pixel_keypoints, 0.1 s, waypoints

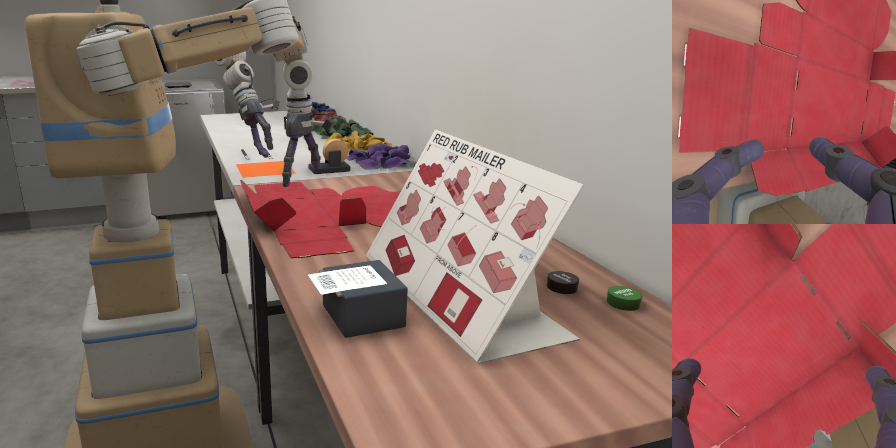R -82 -127 1414, 2 92 39, -46 36 -81, 126, tips 0 -75 146, 0 74 147. L -196 -212 1645, 37 92 -15, 36 -29 -89, 36, tips 0 28 146, 0 -24 146. Base. Camera 502, 0 -94 -35

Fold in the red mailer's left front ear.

R461353506478415504447438504t500499500i500500500 L410335507427384506423395500t500501499i500504498 B500500500
